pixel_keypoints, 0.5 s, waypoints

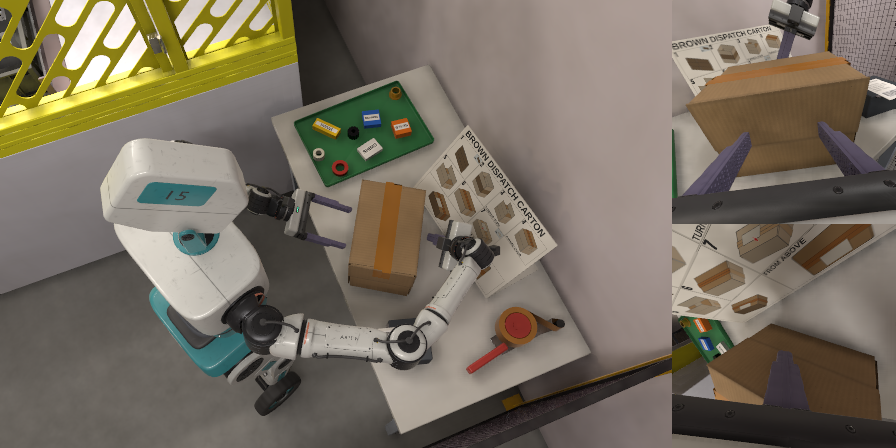R 275 39 1621, -26 -13 96, -22 97 7, 0. L 23 9 1653, 92 28 28, -16 91 -38, 103. Base. Camera 1664, -1 -38 -92

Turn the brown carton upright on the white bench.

R607528500 L476488498 B500500500
